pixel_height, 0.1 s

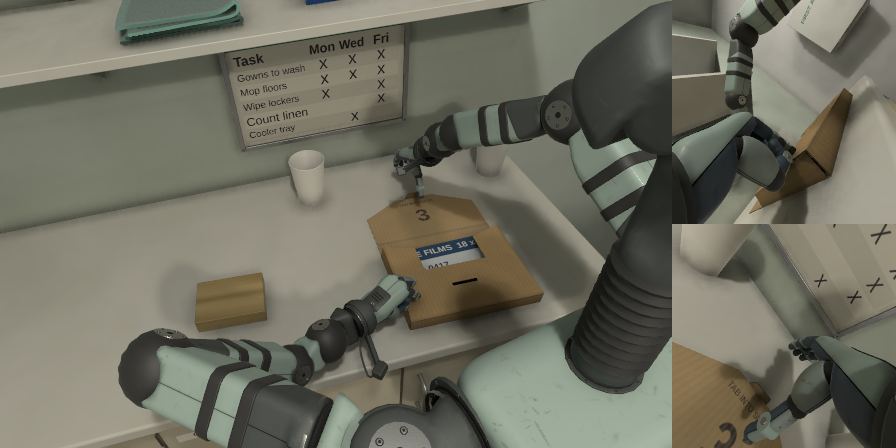R 125 684 890, -1 100 7, -33 -7 94, 81, tips 12 -21 97, 17 99 98, 3 99 99, -10 100 97. L 100 701 559, 58 65 49, -51 76 -41, 0, tips 18 -37 67, 14 -43 105, 5 -36 62, -8 -33 55. Base. Camera 737, -4 67 74, 100 7 0

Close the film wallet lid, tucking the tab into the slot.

R408180047500501500500t501509506i500491506m500490506r500490505 L414297033500500500500t501501500i499497500r500500500 B500500500
